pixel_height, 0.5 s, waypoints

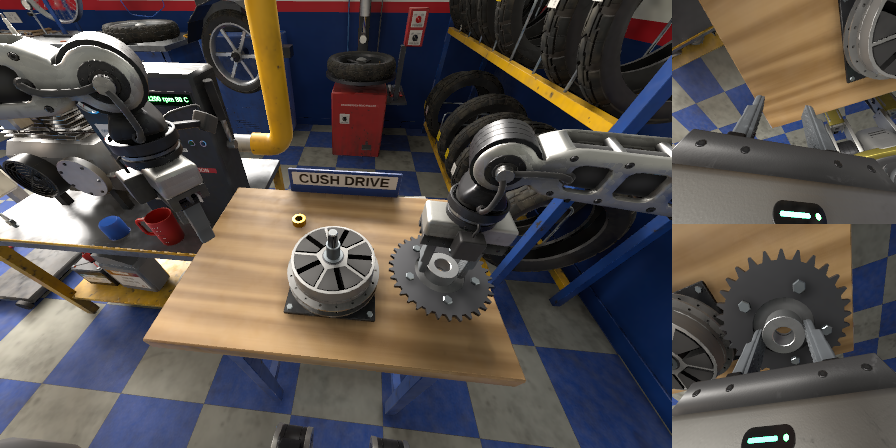R 180 342 237, 0 100 0, 98 0 -19, 52. L -224 273 270, 0 100 0, 77 0 -64, 52. Base. Head 6 45. Camera 425, 0 71 70, 100 0 0

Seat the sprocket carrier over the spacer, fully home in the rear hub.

R385203208500522500485 L194224152 E499500
